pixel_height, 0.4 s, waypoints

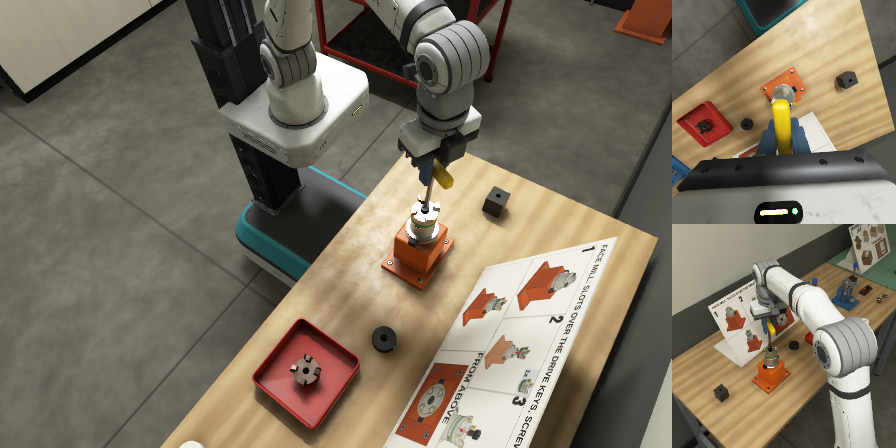R 113 580 460, 0 100 0, 89 0 46, 17. Base. Camera 864, -7 84 54, 100 8 0

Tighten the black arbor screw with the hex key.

R432172284500397500483 B500500500
